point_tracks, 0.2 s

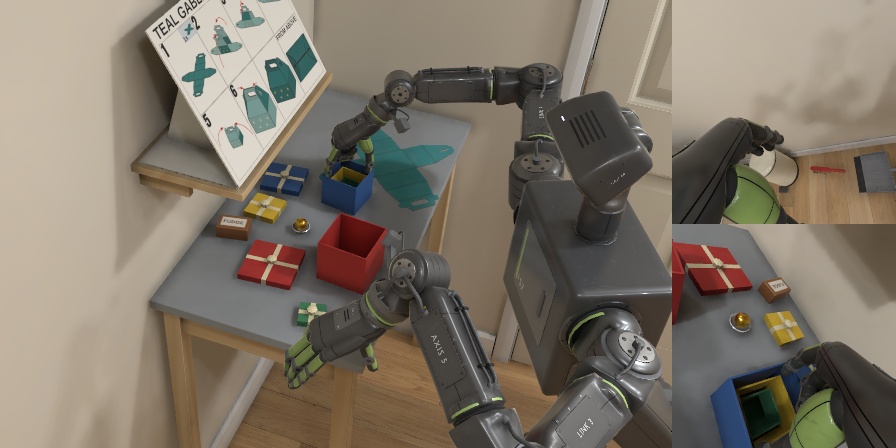R 28 -121 1924, -5 76 65, -98 10 -19, 47, tips 15 3 124, 21 94 126, 5 36 72, -9 33 67, -20 34 62. L -5 209 1253, -5 76 65, 99 -3 10, 96, tips 15 12 123, 21 -106 124, 4 -106 125, -13 -107 122, -28 -104 102. Base. Camera 2086, 5 -76 -65
0: (350.4, 124.6, 1.847)
1: (361.9, 167.9, 1.931)
2: (332.8, 170.6, 1.918)
3: (0.015, 0.003, 0.124)
4: (0.021, 0.094, 0.126)
5: (0.005, 0.036, 0.072)
6: (-0.009, 0.033, 0.067)
7: (-0.020, 0.034, 0.062)
10: (335.5, 308.5, 1.176)
11: (371.0, 363.7, 1.259)
12: (292.2, 367.4, 1.247)
13: (0.015, 0.012, 0.123)
14: (0.021, -0.106, 0.124)
15: (0.004, -0.106, 0.125)
16: (-0.013, -0.107, 0.122)
17: (-0.028, -0.104, 0.102)
base: (0.000, 0.000, 0.000)

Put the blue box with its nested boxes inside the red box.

0: (350.4, 124.7, 1.847)
1: (365.6, 167.7, 1.932)
2: (328.8, 171.0, 1.916)
3: (0.016, -0.008, 0.123)
4: (0.022, 0.111, 0.121)
6: (-0.010, 0.033, 0.066)
7: (-0.019, 0.034, 0.062)
10: (335.3, 308.7, 1.176)
11: (370.9, 363.8, 1.259)
12: (292.1, 367.5, 1.247)
